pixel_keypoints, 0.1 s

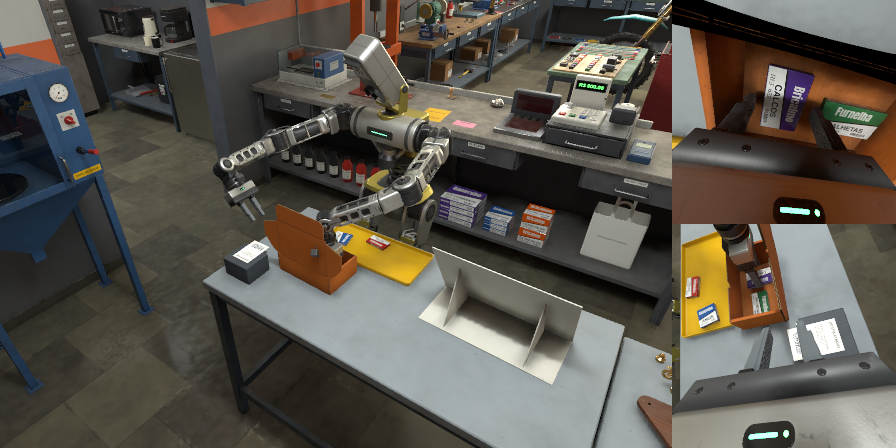R -286 -30 1634, 56 83 3, -62 45 -64, 34. L -30 163 1634, 3 83 56, -78 -33 53, 75. Base. Camera 1883, -3 -83 -56

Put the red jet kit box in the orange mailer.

R401445500 L488507481479540484502557479 B500500500
